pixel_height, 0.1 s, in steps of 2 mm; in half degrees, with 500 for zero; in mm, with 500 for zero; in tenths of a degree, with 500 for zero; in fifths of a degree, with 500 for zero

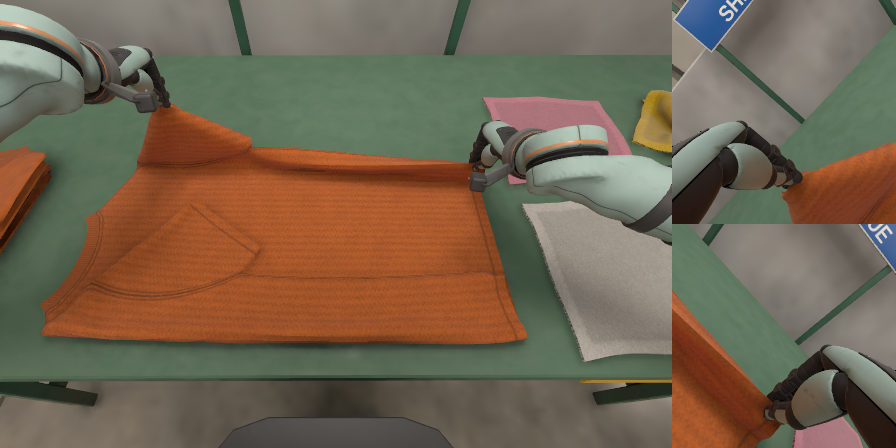R 241 405 399, 0 96 29, 0 -29 96, 0, tips 13 30 105, 18 41 105, 4 43 107. L -259 303 421, 0 96 29, 0 29 -96, 0, tips 11 -42 104, 18 -37 104, 3 -43 107. Base. Head 0 45. Camera 1291, 0 83 55, 100 0 0

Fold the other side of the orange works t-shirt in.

R477162444505500500500t504533484i498480489m500487493 L152104499504500500501t506471484i497516490m501514493 B500500500 E500501
